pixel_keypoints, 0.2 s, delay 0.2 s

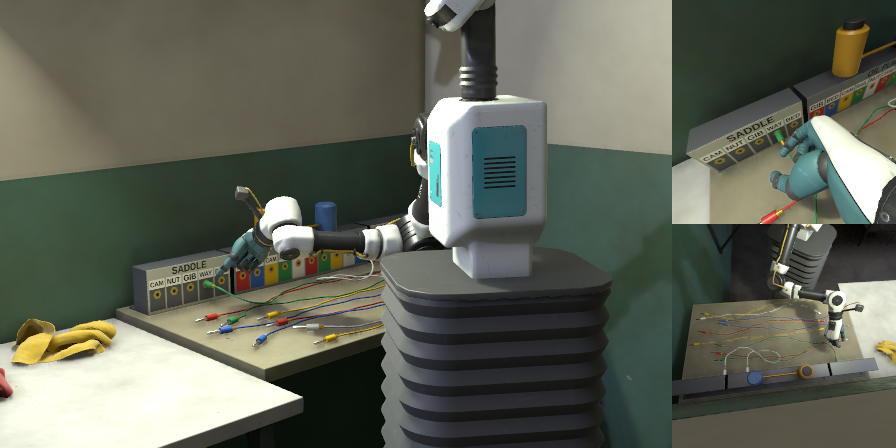R -260 106 2133, -69 72 5, -2 -9 100, 12, tips 15 28 124, 15 66 125, 6 44 74, -10 40 66, -22 39 59. Base. Camera 1442, -1 -98 -20

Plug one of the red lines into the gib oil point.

R420512502388574491384570493t500499500i500500500m500500500r500500500l500500500 B500500500
